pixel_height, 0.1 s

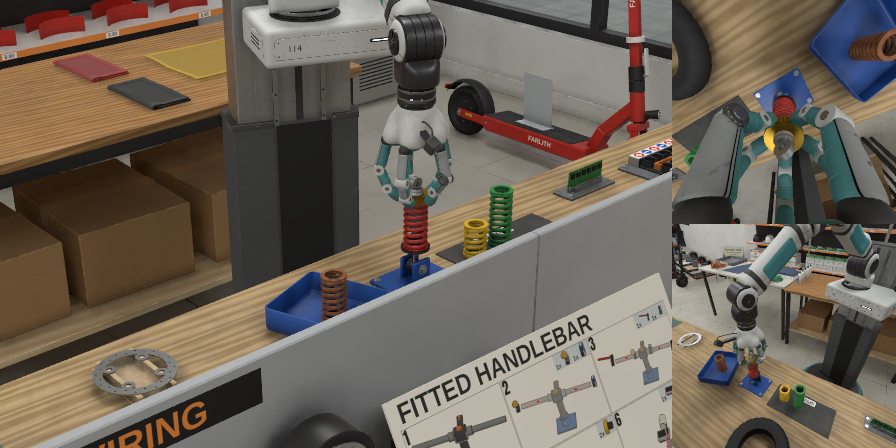R 112 717 1638, 0 100 0, -72 0 69, 39, tips 0 -28 145, 26 -10 146, 17 22 145, -14 23 146, -27 -7 146. Camera 878, -1 42 91, 100 2 0

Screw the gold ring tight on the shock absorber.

R415191162500510500485t500523487i471522478m474479480r513469480l536498478
